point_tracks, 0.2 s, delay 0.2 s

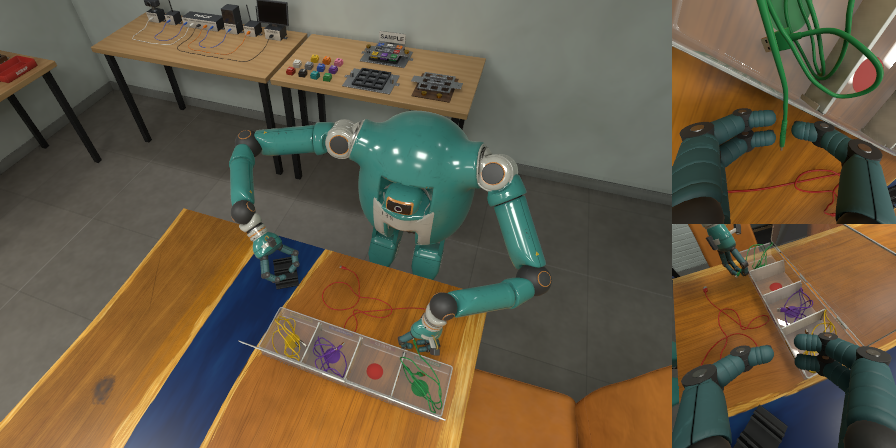R -142 157 1277, 57 82 9, -72 54 -43, 20, tips 0 -19 129, 12 18 130, -12 18 130. L 236 374 1288, -20 67 71, -97 -6 -21, 15, tips 0 16 130, 12 -16 130, -12 -16 130. Base. Camera 2017, -4 -66 -75
0: (264.7, 242.7, 1.266)
1: (292.9, 271.3, 1.286)
2: (282.8, 279.2, 1.268)
3: (0.000, -0.019, 0.129)
4: (0.012, 0.018, 0.130)
5: (-0.012, 0.018, 0.130)
10: (427.0, 326.8, 1.203)
11: (407.6, 346.4, 1.285)
12: (418.3, 346.4, 1.292)
13: (0.000, 0.016, 0.130)
14: (0.012, -0.016, 0.130)
15: (-0.012, -0.016, 0.130)
base: (0.000, 0.000, 0.000)

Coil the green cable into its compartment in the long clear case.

10: (427.0, 326.5, 1.202)
11: (409.3, 346.2, 1.285)
12: (416.6, 346.2, 1.290)
13: (0.000, 0.012, 0.130)
14: (0.012, -0.008, 0.131)
15: (-0.012, -0.009, 0.131)
